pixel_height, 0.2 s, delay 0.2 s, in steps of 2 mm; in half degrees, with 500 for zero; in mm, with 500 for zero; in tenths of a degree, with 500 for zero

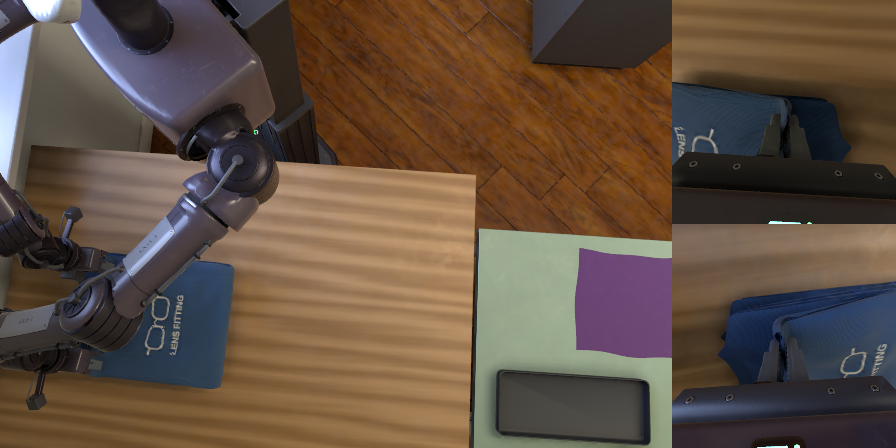R -519 1162 67, 21 97 -12, 97 -22 -8, 7. L -535 1169 -150, 21 95 -24, -97 23 7, 7. Base. Camera 2074, 1 99 14, 100 -1 0

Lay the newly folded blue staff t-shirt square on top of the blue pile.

R104266456500500500493 L092364453500500500493 B500500500
